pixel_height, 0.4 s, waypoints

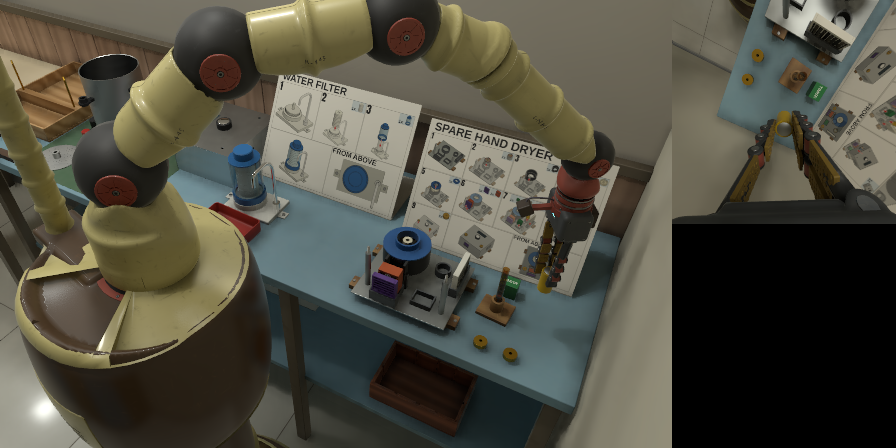R 405 810 753, 2 100 0, 0 0 100, 26. Base. Camera 969, -1 67 74, 100 2 0

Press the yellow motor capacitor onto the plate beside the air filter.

R533241215500500501491 B500500500
